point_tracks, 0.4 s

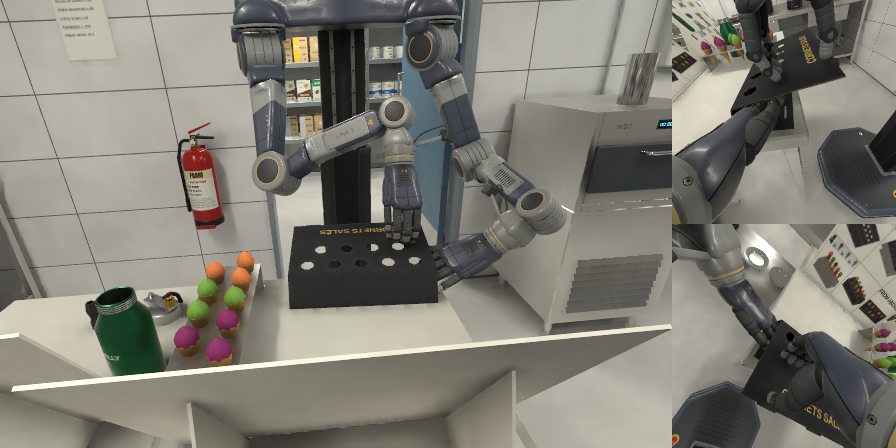R 153 7 789, 4 77 63, 3 63 -77, 58, tips 15 10 124, 21 84 125, 4 82 125, -12 83 121, -27 85 109. L 236 115 800, -15 66 74, 95 -11 29, 28, tips 55 -104 74, 26 -140 101, 5 -154 102, -17 -144 98, -40 -123 86. Base. Camera 434, -4 -91 -40
0: (410.4, 179.4, 0.713)
1: (402.3, 215.3, 0.819)
2: (408.6, 238.2, 0.759)
3: (0.015, 0.010, 0.124)
4: (0.021, 0.084, 0.125)
5: (0.004, 0.082, 0.125)
6: (-0.012, 0.083, 0.121)
7: (-0.027, 0.085, 0.109)
10: (464.7, 241.4, 0.712)
11: (451.4, 273.6, 0.807)
12: (432.6, 276.9, 0.793)
13: (0.055, -0.104, 0.074)
14: (0.026, -0.140, 0.101)
15: (0.005, -0.154, 0.102)
16: (-0.017, -0.144, 0.098)
17: (-0.040, -0.123, 0.086)
base: (0.000, 0.000, 0.000)

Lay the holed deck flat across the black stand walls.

0: (409.2, 179.1, 0.724)
1: (402.5, 220.3, 0.819)
2: (408.4, 238.3, 0.760)
3: (0.015, 0.013, 0.124)
4: (0.021, 0.081, 0.125)
5: (0.004, 0.081, 0.125)
6: (-0.013, 0.082, 0.121)
7: (-0.027, 0.083, 0.109)
10: (464.0, 243.4, 0.713)
11: (451.5, 274.2, 0.810)
12: (432.7, 278.0, 0.796)
13: (0.056, -0.104, 0.074)
14: (0.027, -0.143, 0.097)
15: (0.005, -0.153, 0.102)
16: (-0.017, -0.138, 0.105)
17: (-0.043, -0.122, 0.086)
